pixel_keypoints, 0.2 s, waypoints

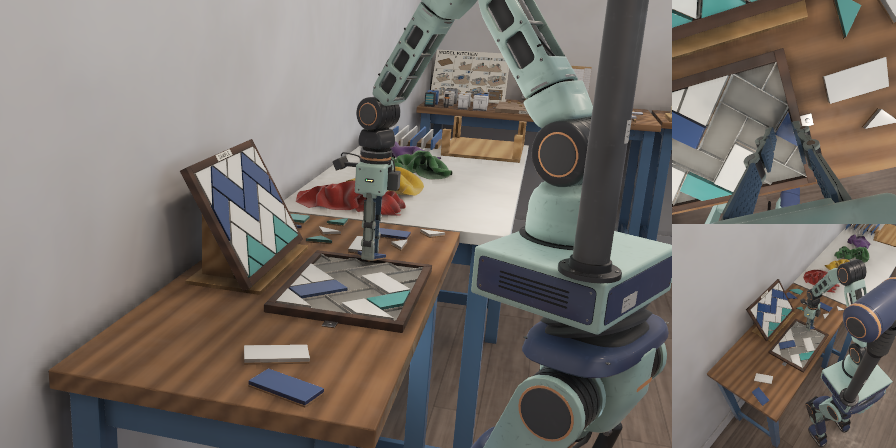R 72 47 1620, -4 96 28, 26 -26 93, 30. Base. Camera 554, 4 -96 -29

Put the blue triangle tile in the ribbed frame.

R536454501531541503536532499 B500500500
